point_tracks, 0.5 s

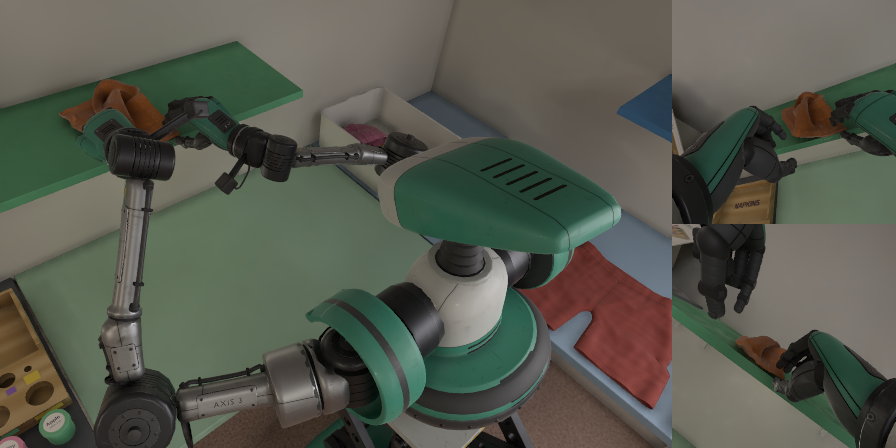R -297 -170 923, -75 8 65, -44 -79 -42, 14, tips 15 30 124, 21 59 125, 4 59 125, -12 58 122, -28 60 109. L -336 -119 816, -18 24 95, 69 72 -5, 20, tips 15 -23 124, 15 -71 125, 7 -44 74, -10 -41 66, -22 -39 59. Base. Camera 1015, 9 -68 -72
0: (212.3, 116.5, 0.845)
1: (178.8, 138.5, 0.930)
2: (168.2, 122.5, 0.916)
3: (0.015, 0.030, 0.124)
4: (0.021, 0.059, 0.125)
5: (0.004, 0.059, 0.125)
6: (-0.012, 0.058, 0.122)
7: (-0.028, 0.060, 0.109)
10: (109.8, 116.9, 0.701)
11: (136.1, 158.5, 0.815)
12: (119.8, 141.1, 0.817)
13: (0.015, -0.023, 0.124)
14: (0.015, -0.071, 0.125)
15: (0.007, -0.044, 0.074)
16: (-0.010, -0.041, 0.066)
17: (-0.022, -0.039, 0.059)
base: (0.000, 0.000, 0.000)

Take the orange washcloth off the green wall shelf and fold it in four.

0: (212.6, 116.0, 0.845)
1: (176.9, 134.9, 0.927)
2: (170.7, 125.4, 0.919)
3: (0.016, 0.041, 0.123)
4: (0.021, 0.055, 0.124)
6: (-0.012, 0.054, 0.122)
7: (-0.028, 0.057, 0.109)
10: (109.6, 116.9, 0.702)
11: (136.0, 158.5, 0.815)
12: (119.6, 141.0, 0.817)
17: (-0.021, -0.040, 0.059)
